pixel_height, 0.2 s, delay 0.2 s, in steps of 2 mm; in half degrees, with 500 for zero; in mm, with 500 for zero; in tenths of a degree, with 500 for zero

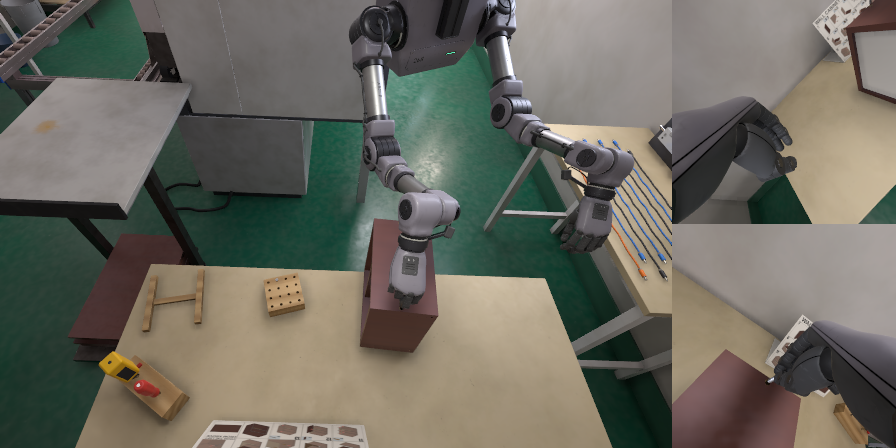R 193 742 354, -3 100 -3, -10 -3 -99, 0, tips 16 43 124, 21 53 125, 5 52 124, -12 43 56, -28 40 51. L 653 742 525, -1 100 -3, 27 3 96, 16, tips 15 -31 124, 22 -62 125, 5 -62 125, -12 -63 122, -32 -64 110. Base. Camera 1855, 3 79 61, 100 -3 0

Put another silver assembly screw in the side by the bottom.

R405298551500500500500t501509497i499493497m500496498r500499500l500499500 L565241556500500500501t500500500i500500501m500500500r500500500l500500500 B500500500
